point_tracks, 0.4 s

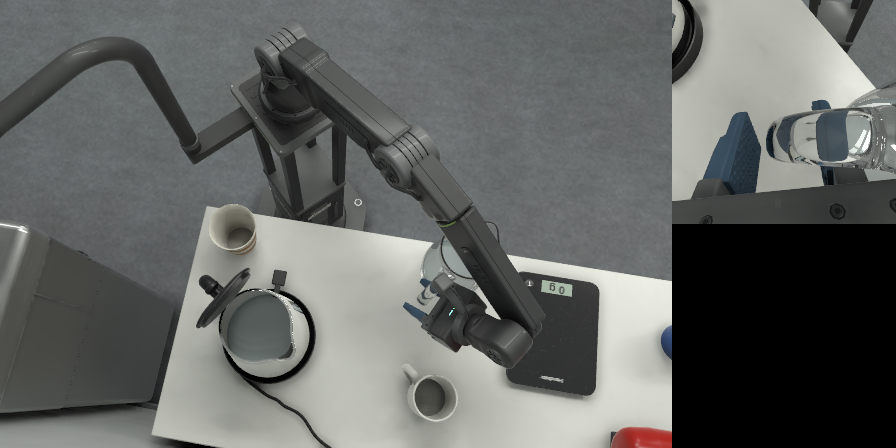R 152 133 1012, -59 -28 75, 59 -79 17, 42. Camera 1140, 0 -28 -96
0: (473.3, 326.5, 0.922)
1: (411.0, 312.4, 1.007)
2: (430.6, 284.1, 1.017)

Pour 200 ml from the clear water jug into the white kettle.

0: (473.5, 326.2, 0.923)
1: (417.6, 303.0, 1.011)
2: (424.0, 293.6, 1.015)
